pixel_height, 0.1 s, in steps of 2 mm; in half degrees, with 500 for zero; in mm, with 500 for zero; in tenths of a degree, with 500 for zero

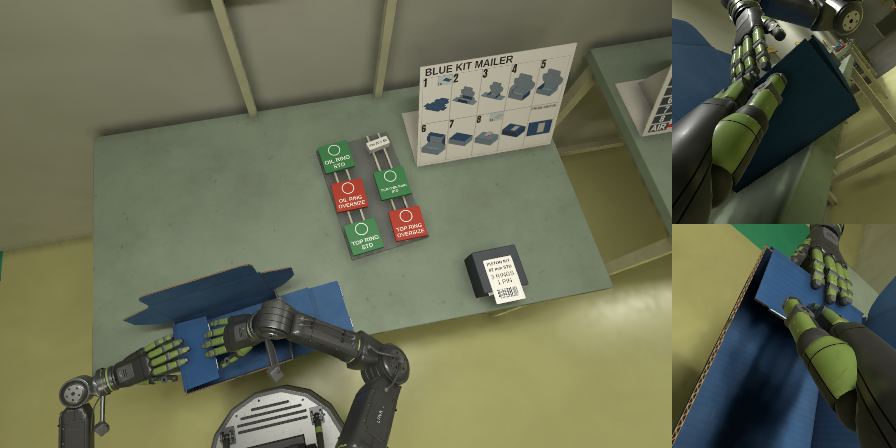R -211 1063 73, 7 100 1, -98 7 -18, 30, tips 55 104 74, 27 144 97, 5 153 103, -17 145 98, -40 123 85. L -415 1149 28, 64 72 27, -68 70 -24, 34, tips 56 -104 75, 29 -148 90, 5 -157 98, -18 -151 90, -40 -123 85. Base. Camera 1945, 0 94 34, 100 0 0

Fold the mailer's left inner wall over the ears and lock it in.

R249341441500500500500t500500500i501500500m500500500r500500500l500500500 L178362390495499506484t500499499i494519519m499505507r500508510l500500500 B500500500
